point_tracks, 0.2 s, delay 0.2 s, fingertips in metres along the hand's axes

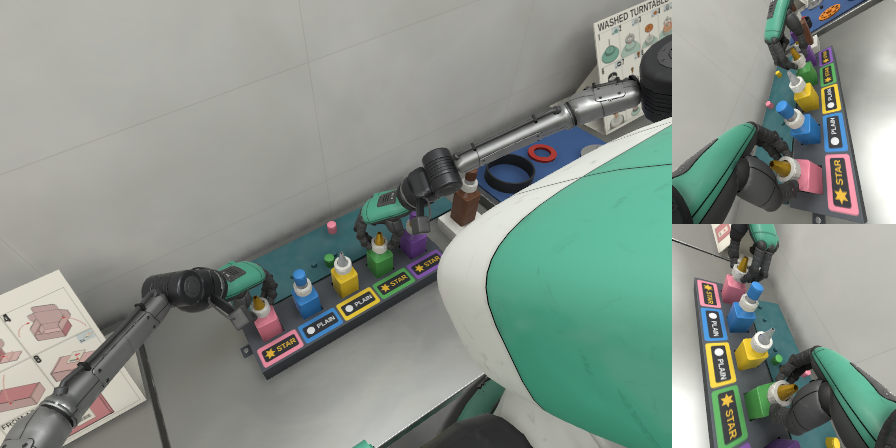R 91 39 828, 10 66 74, -96 -14 26, 27, tips 15 26 124, 24 68 125, 6 68 125, -10 41 57, -22 41 51. L -144 155 755, 10 66 74, -50 68 -54, 27, tips 16 -25 124, 24 -68 125, 6 -68 125, -10 -41 57, -22 -41 51. Base. Camera 776, -10 -66 -74
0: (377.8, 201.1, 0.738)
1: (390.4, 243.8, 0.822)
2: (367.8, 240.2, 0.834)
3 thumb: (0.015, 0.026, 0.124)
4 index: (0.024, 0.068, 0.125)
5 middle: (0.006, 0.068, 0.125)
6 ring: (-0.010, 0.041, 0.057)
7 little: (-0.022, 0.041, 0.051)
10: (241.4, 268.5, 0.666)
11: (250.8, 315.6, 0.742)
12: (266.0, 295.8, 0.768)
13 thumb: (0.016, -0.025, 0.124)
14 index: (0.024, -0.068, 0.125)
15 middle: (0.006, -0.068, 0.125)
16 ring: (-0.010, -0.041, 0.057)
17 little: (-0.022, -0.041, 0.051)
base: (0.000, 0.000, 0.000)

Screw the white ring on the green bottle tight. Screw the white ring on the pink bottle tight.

0: (377.9, 201.1, 0.738)
1: (384.2, 246.8, 0.818)
2: (373.7, 237.6, 0.837)
3 thumb: (0.017, 0.041, 0.120)
4 index: (0.023, 0.060, 0.123)
5 middle: (0.006, 0.060, 0.122)
6 ring: (-0.010, 0.043, 0.056)
7 little: (-0.021, 0.041, 0.051)
10: (240.8, 268.4, 0.667)
11: (249.6, 308.7, 0.752)
12: (266.1, 302.1, 0.759)
13 thumb: (0.016, -0.042, 0.120)
14 index: (0.022, -0.059, 0.123)
15 middle: (0.006, -0.060, 0.122)
16 ring: (-0.011, -0.042, 0.056)
17 little: (-0.021, -0.041, 0.051)
